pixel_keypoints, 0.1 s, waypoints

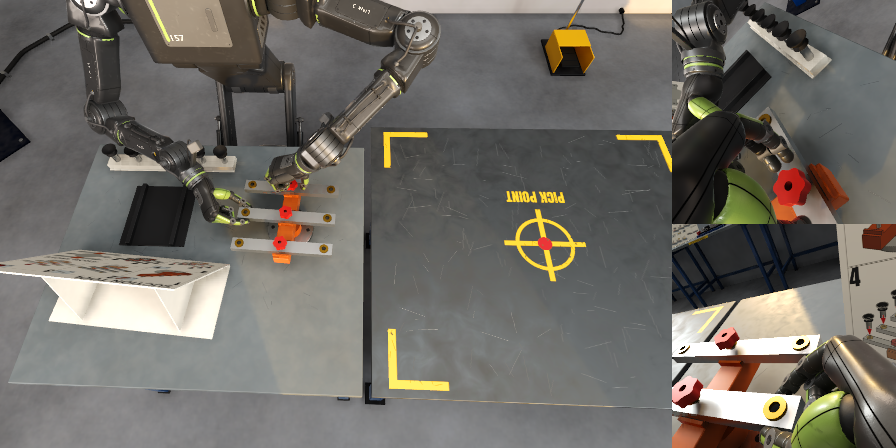R -233 -25 1009, 85 29 44, -7 89 -44, 13, tips 16 26 124, 17 65 125, 6 45 63, -10 43 56, -22 42 51. L -117 -104 1018, 3 46 89, 98 17 -12, 49, tips 15 -15 124, 23 -79 125, 6 -79 126, -10 -41 65, -21 -39 59. Base. Camera 965, -3 -45 -89

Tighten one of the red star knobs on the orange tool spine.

R363463501410480498408490504t504534486i505467484m500500500r501500500l501498502 L447397501466436507443442495t500497501i500503500m500503500r500500499l500500499 B500500500
